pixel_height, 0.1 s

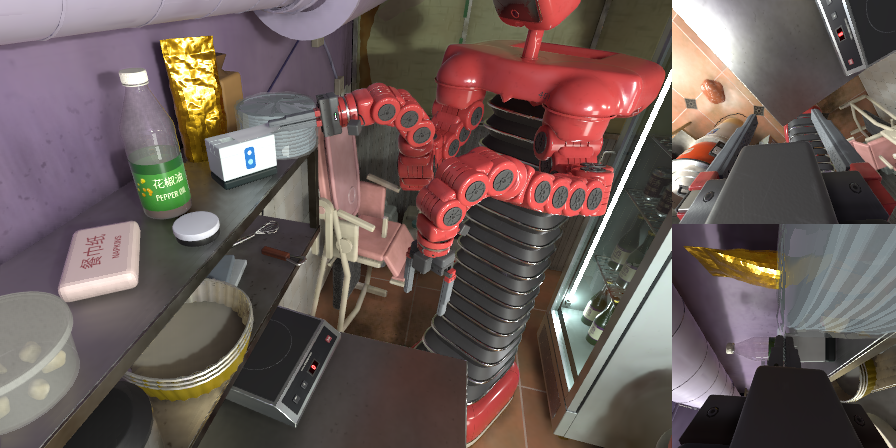R -127 293 807, -97 14 -22, 14 99 3, 2. L 195 612 630, 0 100 0, -65 0 76, 80. Camera 1007, 0 56 83, 100 -1 0

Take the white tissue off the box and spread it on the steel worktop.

R274120725500500500498 L423297395500500500500
